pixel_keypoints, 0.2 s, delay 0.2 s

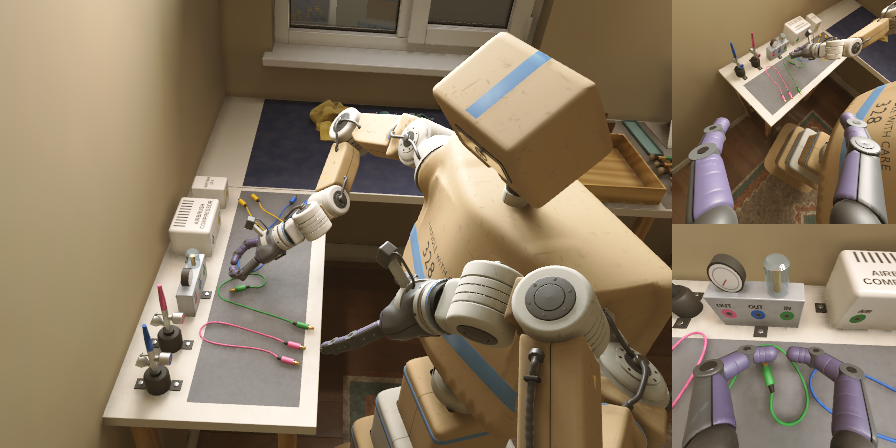R -245 99 1270, -82 45 36, 1 -62 78, 9, tips 0 -15 129, 0 10 130. L 43 119 742, -45 17 88, 70 -55 46, 126, tips 0 75 146, 0 -74 147. Base. Camera 945, 6 -78 -63

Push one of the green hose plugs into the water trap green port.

R436526498394570492398549504t500492501i500512501 L581624500565581500493682500 B500500500
